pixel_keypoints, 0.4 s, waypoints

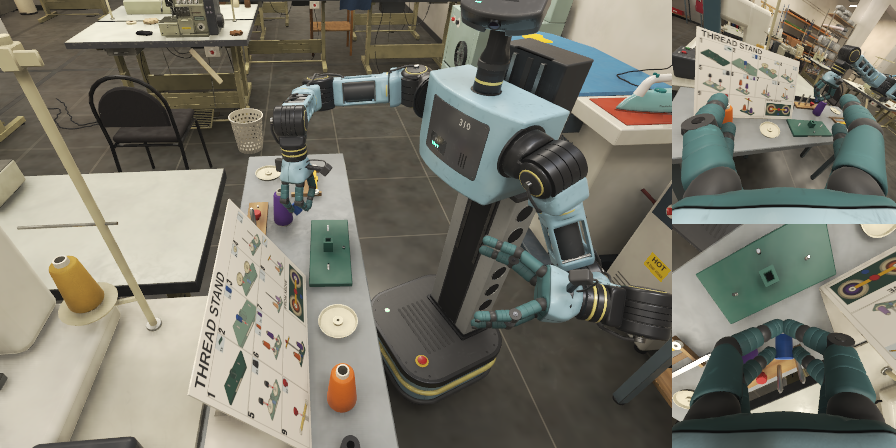R -89 -47 962, 5 82 57, -37 55 -75, 0, tips 19 -6 127, 19 5 126, -19 17 131, -19 -17 131. L 244 94 620, -95 -16 28, 27 -85 45, 112, tips 19 66 131, 19 -66 131, -19 -66 131, -19 66 131. Base. Camera 754, 1 -76 -66

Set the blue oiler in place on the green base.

R529425512507471518505481511t500494503i500508503m500494498r500505498 L729608500651532500643643499 B500500500
